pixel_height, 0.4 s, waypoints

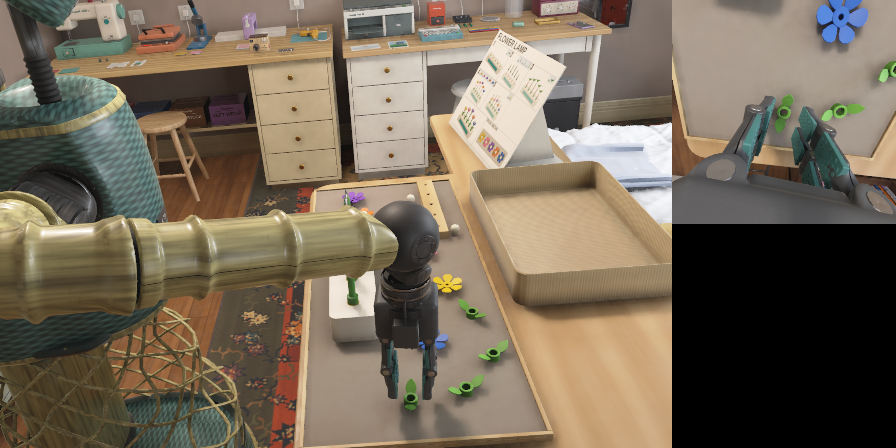R 49 612 640, 0 100 0, 99 0 -14, 34. Base. Camera 673, -4 49 87, 100 9 0

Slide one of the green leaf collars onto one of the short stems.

R410391032 B500500500
